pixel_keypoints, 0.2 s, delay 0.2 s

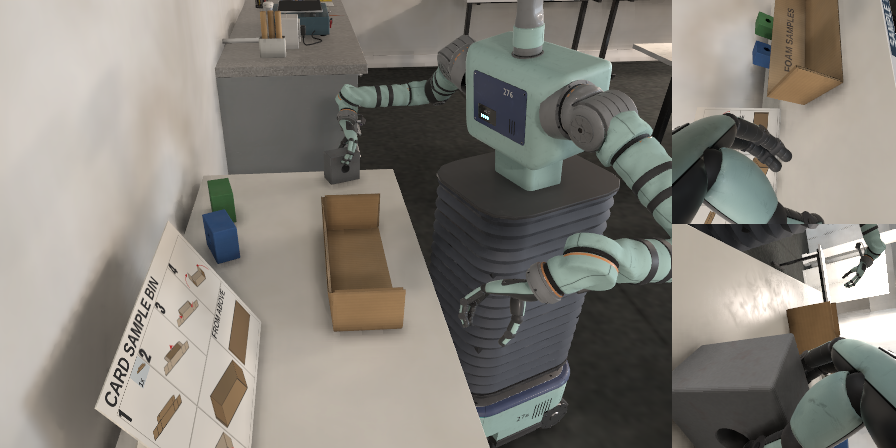R 17 -207 1662, -41 88 23, 36 38 -85, 56, tips 12 6 105, 18 76 107, 3 74 105. L 249 175 880, -32 91 26, 76 41 -51, 50, tips 13 -8 104, 18 -70 105, 3 -71 105. Base. Camera 1511, -1 -85 -53

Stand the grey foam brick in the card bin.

R520327485501377480508384491t501519498i500492499m500490499 L677560500665671502630641499t500499500m500500500 B500500500
